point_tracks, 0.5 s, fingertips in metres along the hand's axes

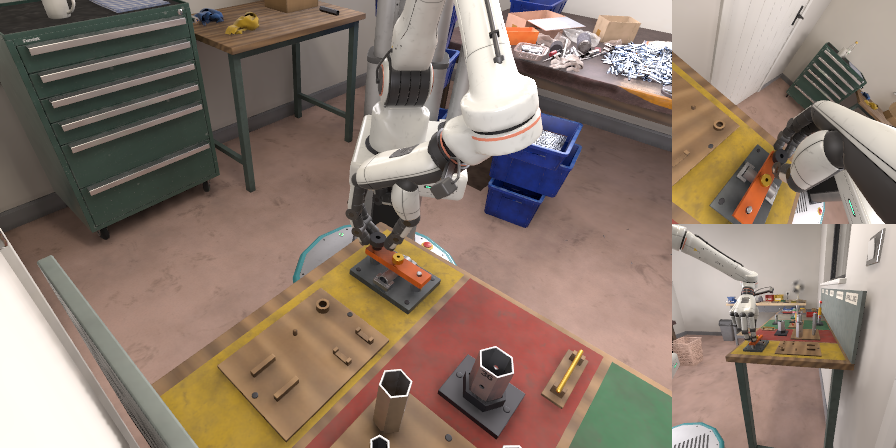R 74 21 731, -3 77 64, -81 -39 43, 18, tips 20 46 176, 35 86 178, 8 84 177, -14 58 83, -30 58 75. Base. Camera 556, 2 -77 -64
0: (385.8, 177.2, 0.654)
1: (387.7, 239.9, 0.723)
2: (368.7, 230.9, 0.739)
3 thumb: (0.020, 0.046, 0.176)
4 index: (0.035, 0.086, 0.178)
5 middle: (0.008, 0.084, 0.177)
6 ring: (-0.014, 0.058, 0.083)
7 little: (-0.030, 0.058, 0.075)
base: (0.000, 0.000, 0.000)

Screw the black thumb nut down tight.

0: (384.2, 178.1, 0.652)
1: (377.0, 240.6, 0.721)
2: (377.0, 231.4, 0.739)
3 thumb: (0.026, 0.073, 0.166)
4 index: (0.031, 0.071, 0.172)
5 middle: (0.008, 0.073, 0.172)
6 ring: (-0.015, 0.060, 0.080)
7 little: (-0.030, 0.059, 0.073)
